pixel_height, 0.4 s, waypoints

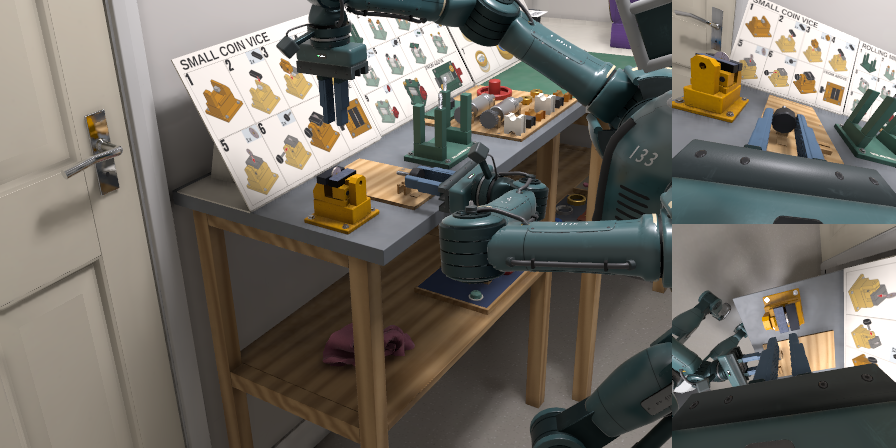R -28 434 1293, 0 100 -1, -80 1 60, 16. L 109 571 1340, -80 0 60, 60 -8 80, 30. Base. Camera 621, -3 44 90, 100 6 0

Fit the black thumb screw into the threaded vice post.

R335115187501499499500 L408180069574500445489 B500500500
